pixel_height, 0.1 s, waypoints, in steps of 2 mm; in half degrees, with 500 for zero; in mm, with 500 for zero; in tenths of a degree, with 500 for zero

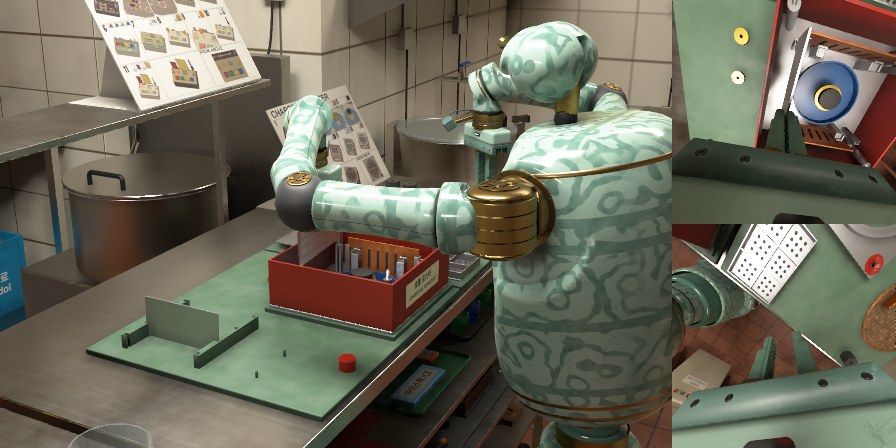R 315 530 1830, 1 100 0, -41 0 91, 25. L -47 556 1635, 3 100 5, 87 -1 -49, 2. Base. Camera 1567, 0 32 95, 100 1 0

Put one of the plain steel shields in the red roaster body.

R484181519 L313227502500500500498 B500500500
